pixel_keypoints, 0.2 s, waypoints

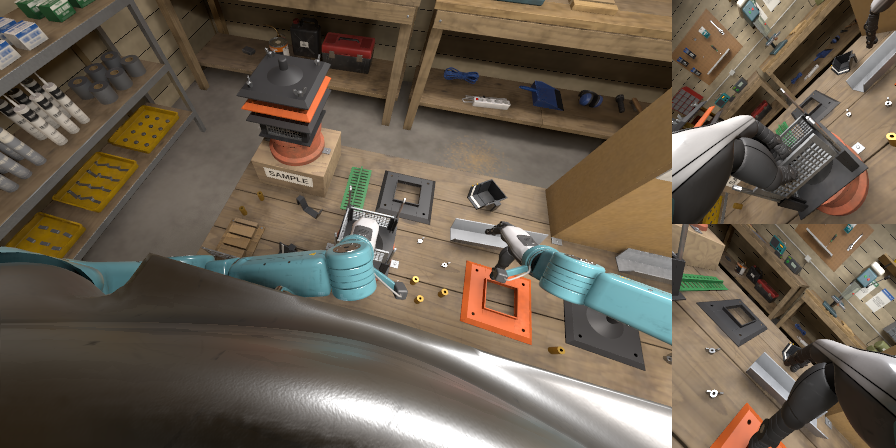R 396 73 646, 1 41 91, 18 -90 40, 96, tips 15 -12 123, 21 106 124, 4 106 125. L 61 55 588, -1 40 92, -25 89 -39, 0, tips 16 -39 124, 24 -53 126, 6 -54 125. Base. Camera 758, 0 -47 -88

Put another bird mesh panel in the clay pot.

L535507506525544503527528507t501489496i498507497m500504497 B500500500
